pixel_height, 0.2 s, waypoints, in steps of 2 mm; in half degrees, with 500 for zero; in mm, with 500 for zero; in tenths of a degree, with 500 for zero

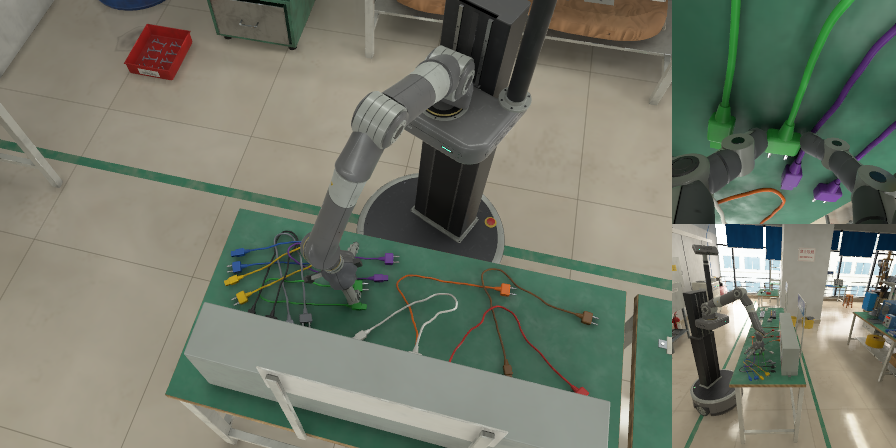R -29 1667 730, 29 95 6, -17 -1 99, 29, tips 0 -27 175, 30 118 162, 0 25 177, -30 119 162. Base. Camera 2471, -4 87 49, 100 5 0

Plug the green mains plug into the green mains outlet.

R354282410500501499485t500530487i500492506m500455477r500492506 B500500500
